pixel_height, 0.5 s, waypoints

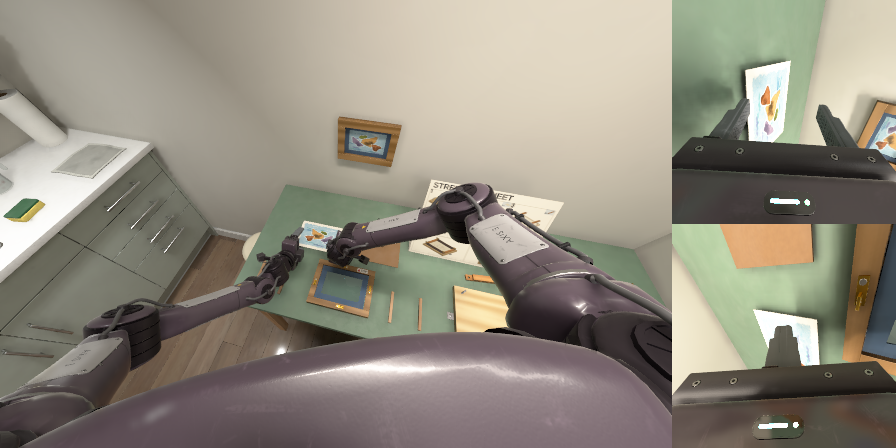R 12 759 430, -1 80 60, -31 56 -77, 0. L -139 752 444, 21 48 85, 12 -88 47, 82. Base. Camera 825, 0 82 57, 100 0 0

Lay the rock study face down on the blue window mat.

R338240045506500501501 L300239070500500500500 B500500500
